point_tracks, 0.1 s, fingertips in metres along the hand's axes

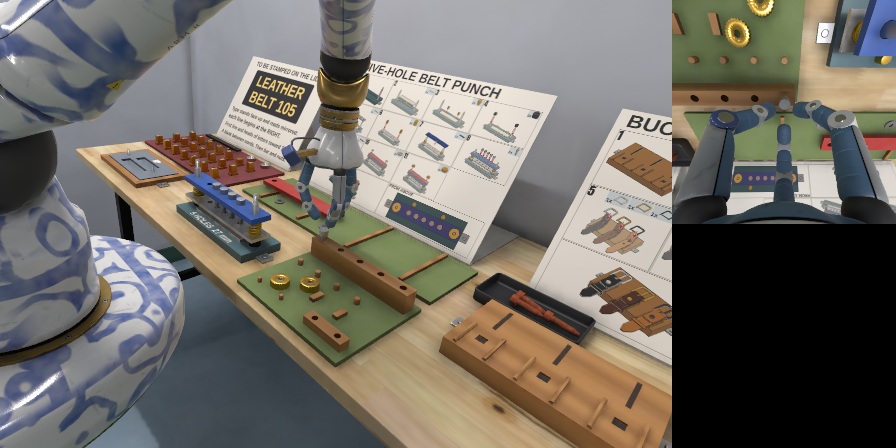R -13 -17 704, -11 89 44, -24 -46 86, 23, tips 0 -19 146, 17 10 147, -17 10 147. Base. Camera 386, 10 -89 -44
0: (335.0, 143.6, 0.651)
1: (330.1, 218.9, 0.685)
2: (324.3, 207.6, 0.723)
3 thumb: (0.000, -0.019, 0.146)
4 index: (0.017, 0.010, 0.147)
5 middle: (-0.017, 0.010, 0.147)
base: (0.000, 0.000, 0.000)

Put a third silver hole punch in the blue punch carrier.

0: (331.1, 157.2, 0.657)
1: (326.5, 231.1, 0.691)
2: (320.9, 219.3, 0.729)
3 thumb: (0.000, -0.019, 0.147)
4 index: (0.018, 0.010, 0.146)
